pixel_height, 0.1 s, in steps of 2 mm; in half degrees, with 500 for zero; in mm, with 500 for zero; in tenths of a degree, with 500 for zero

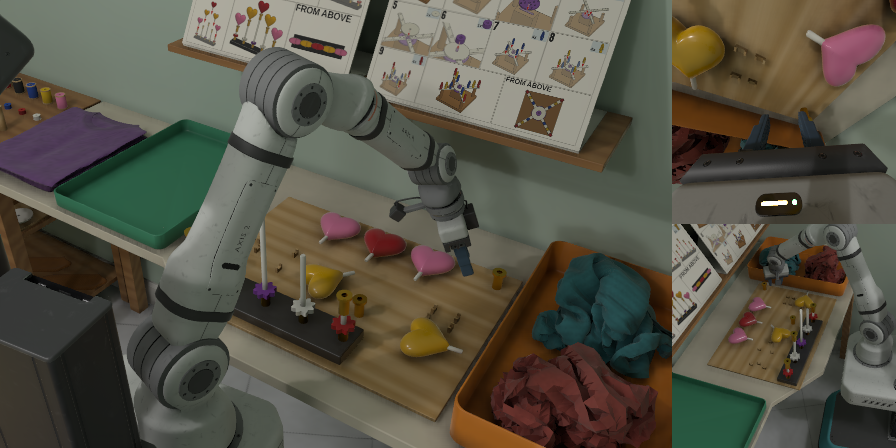R 259 796 1035, 37 93 1, 1 -1 100, 41. Base. Camera 1685, 1 57 82, 100 -2 0

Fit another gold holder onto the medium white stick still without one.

R484258438500493491500
